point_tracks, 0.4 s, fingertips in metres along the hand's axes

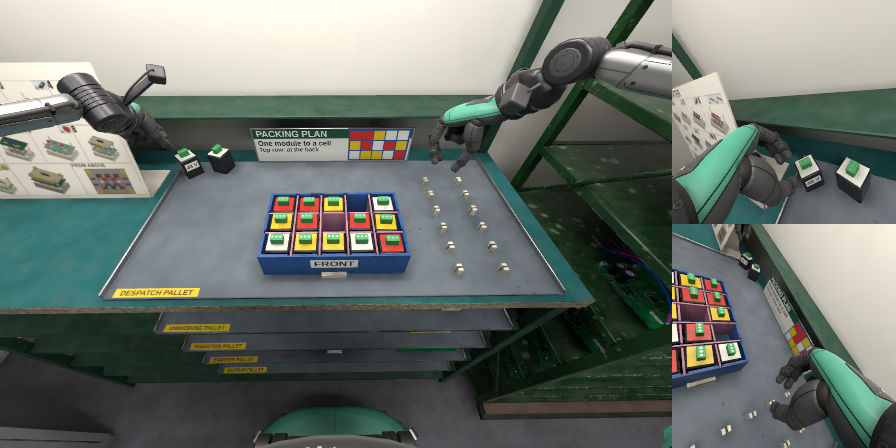R 223 -127 512, 0 67 75, -66 -56 50, 25, tips 15 26 125, 24 67 126, 6 66 126, -10 40 66, -21 40 59. L -407 -196 600, 10 33 94, 69 65 -30, 25, tips 15 -27 124, 24 -67 125, 7 -67 125, -10 -40 66, -21 -39 60. Base. Head -1 43. Camera 461, 0 -66 -75
0: (469.4, 98.3, 0.422)
1: (455.9, 164.8, 0.500)
2: (436.3, 154.9, 0.523)
3 thumb: (0.015, 0.026, 0.125)
4 index: (0.024, 0.067, 0.126)
5 middle: (0.006, 0.066, 0.126)
6 ring: (-0.010, 0.040, 0.066)
7 little: (-0.021, 0.040, 0.059)
10: (116.7, 100.3, 0.488)
11: (167.3, 145.4, 0.594)
12: (158.1, 134.9, 0.607)
13 thumb: (0.015, -0.027, 0.124)
14 index: (0.024, -0.067, 0.125)
15 middle: (0.007, -0.067, 0.125)
16 ring: (-0.010, -0.040, 0.066)
17 little: (-0.021, -0.039, 0.060)
base: (0.000, 0.000, 0.000)
head: (-0.013, 0.749)

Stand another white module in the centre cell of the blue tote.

0: (469.7, 98.4, 0.422)
1: (456.1, 164.8, 0.501)
2: (436.4, 154.9, 0.523)
5 middle: (0.006, 0.067, 0.126)
7 little: (-0.021, 0.040, 0.060)
10: (125.2, 103.8, 0.510)
11: (172.4, 146.4, 0.616)
12: (163.2, 136.2, 0.629)
13 thumb: (0.016, -0.027, 0.124)
15 middle: (0.007, -0.066, 0.125)
